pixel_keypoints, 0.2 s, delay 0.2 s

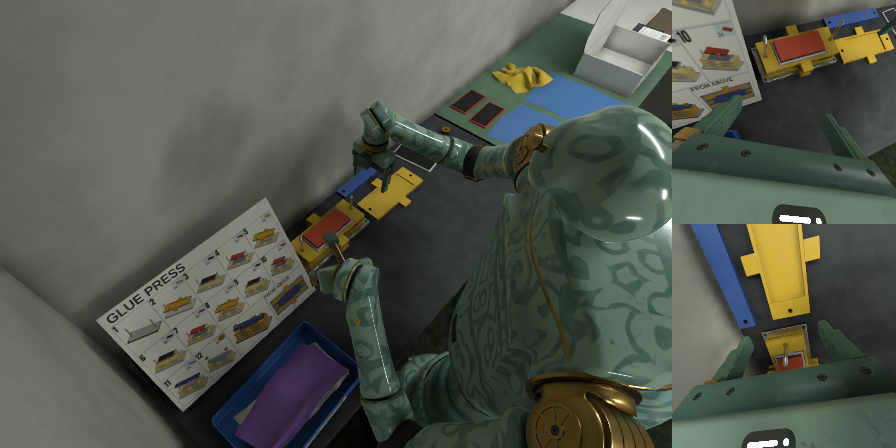R 99 -129 1171, -1 60 80, 73 55 -40, 91. L 5 104 936, -15 -1 99, 97 -22 15, 110. Base. Camera 992, 0 -60 -80

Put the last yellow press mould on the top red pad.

R558375551538407548569436546 L511577500528556500474576500
